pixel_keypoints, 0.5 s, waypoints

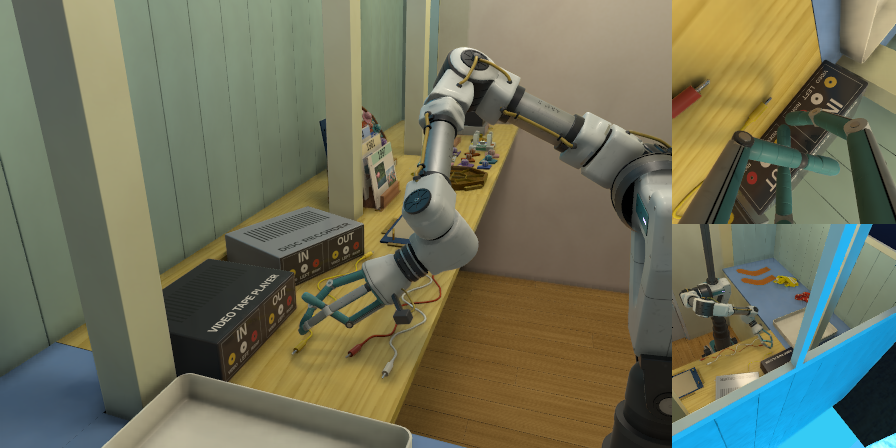R -51 183 924, -80 55 25, -60 -76 -25, 33, tips 0 52 156, 7 4 199, -7 4 199. Camera 553, -3 -93 -36

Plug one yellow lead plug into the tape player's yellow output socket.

R508608522468662547452627557t500500501i500500500m500500500
